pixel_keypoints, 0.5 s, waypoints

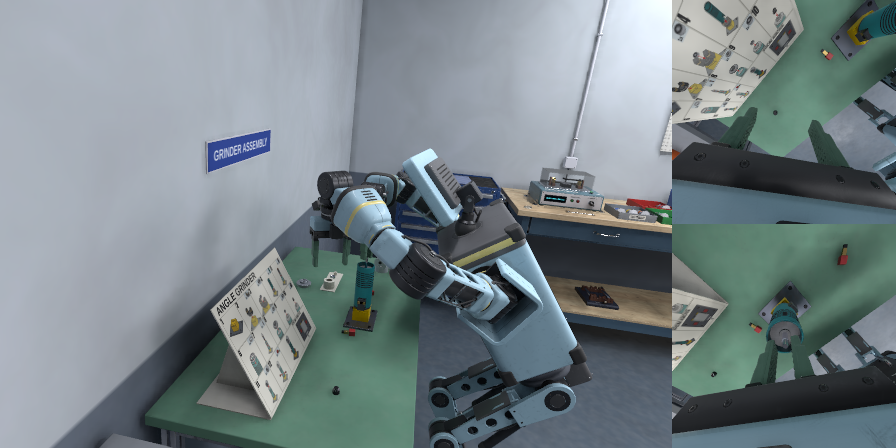R 101 102 1422, -7 95 30, 66 -18 73, 20. L -15 99 1156, -6 95 29, 95 -3 31, 72. Base. Camera 755, 7 -95 -30

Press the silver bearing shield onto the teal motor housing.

R516493538507547530519540542 L496490499 B500500500
